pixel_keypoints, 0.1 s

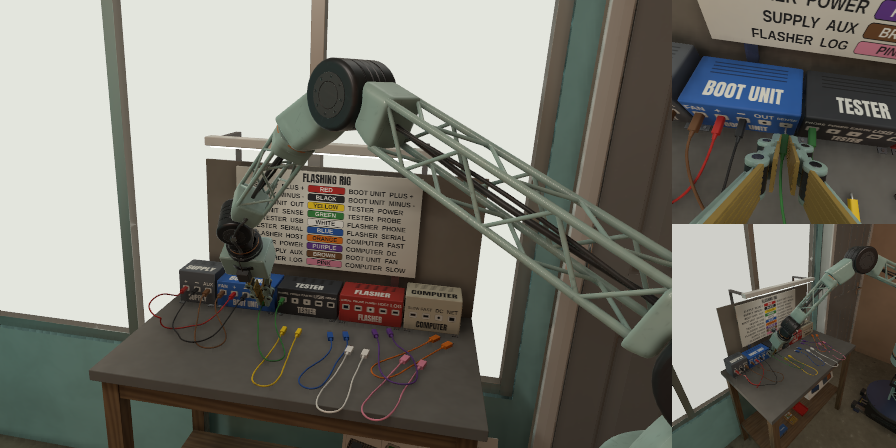R -209 211 1457, 8 64 77, 98 9 -18, 11. Camera 694, 4 -96 -28

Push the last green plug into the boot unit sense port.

R420572503424606502431607504
